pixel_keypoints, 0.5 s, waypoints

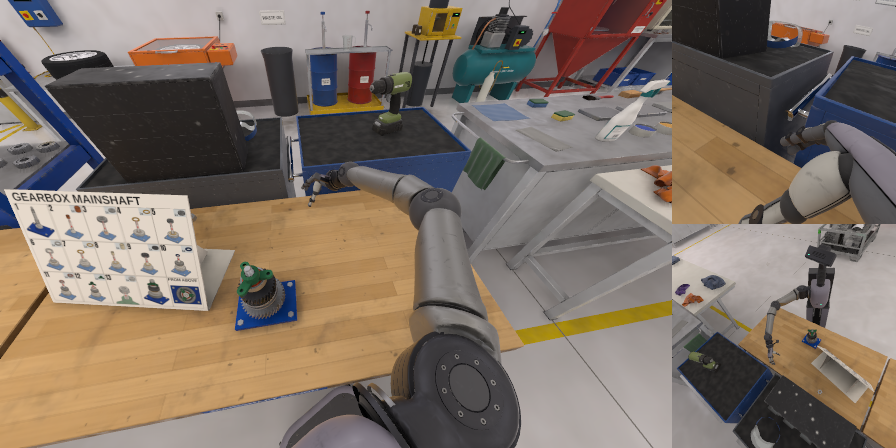R -100 -101 787, -59 66 47, -28 -71 64, 78, tips 12 -6 104, 20 85 105, 5 85 105, -8 34 55. Base. Head -35 48. Camera 584, 0 -67 -74

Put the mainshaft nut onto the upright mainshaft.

R490416501473468506468444497t500500500i500500500m500500500r500500499 B571617533 E501500
